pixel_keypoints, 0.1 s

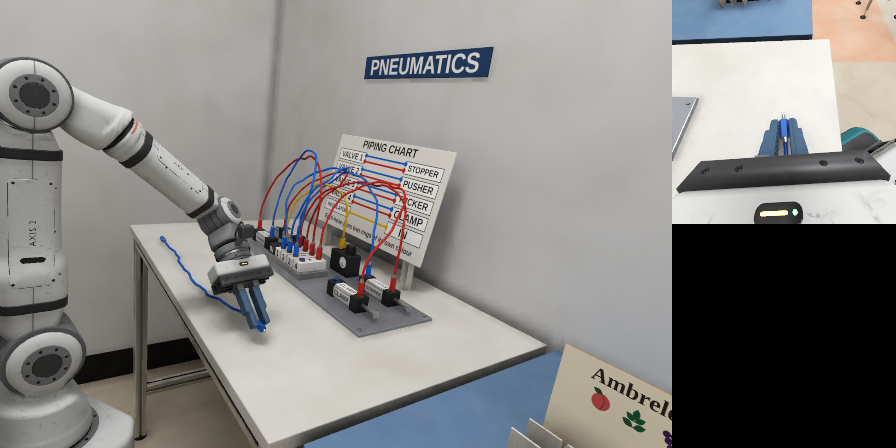R -144 179 798, 41 85 -33, -74 11 -66, 13. Base. Camera 1240, 11 -97 -24

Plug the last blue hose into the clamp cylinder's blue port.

R408524480431611487420616501 B500500500
